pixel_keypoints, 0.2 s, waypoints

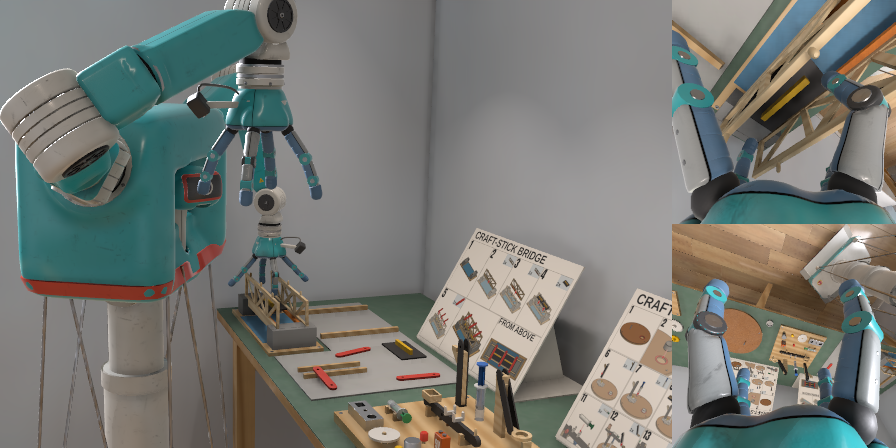R -97 -45 1076, -2 98 18, 13 -18 98, 126, tips 0 -73 123, 72 0 123, 0 72 123, -72 0 123. L -169 153 2112, -3 98 18, 34 18 -92, 98, tips 0 55 123, 96 0 108, 0 -56 123, -94 0 110. Base. Camera 633, 2 -98 -18

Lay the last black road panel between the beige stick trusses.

R424304500 L438496492444576494432560491t500500500i500500500m500500500r498500498 B500500500
